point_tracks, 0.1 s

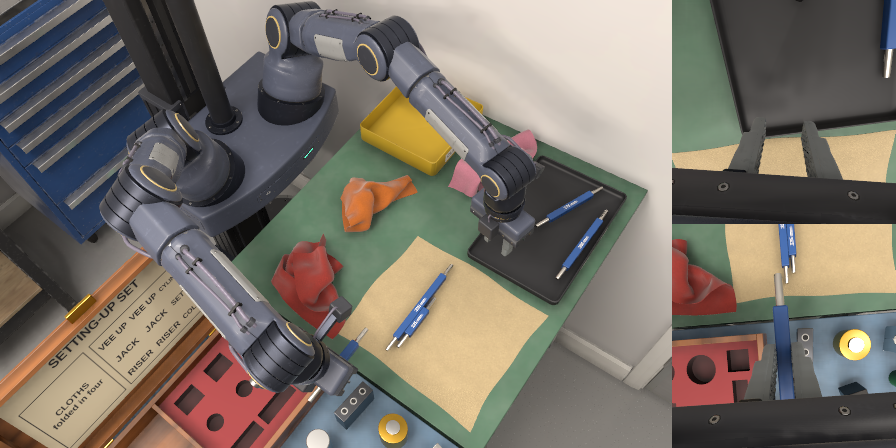R 2 221 962, 33 25 91, 78 48 -41, 13. L 314 35 1169, 16 53 84, 62 60 -50, 33. Camera 1091, -10 -55 -83
0: (308.4, 358.5, 0.853)
1: (327.9, 355.9, 0.969)
2: (344.2, 367.8, 0.956)
10: (501.9, 207.1, 1.069)
11: (508.0, 249.7, 1.156)
12: (487.2, 232.7, 1.182)

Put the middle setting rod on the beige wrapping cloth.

0: (308.3, 358.6, 0.853)
1: (331.1, 358.2, 0.966)
2: (340.9, 365.4, 0.958)
10: (517.7, 195.6, 1.078)
11: (524.5, 237.2, 1.166)
12: (504.6, 219.8, 1.193)
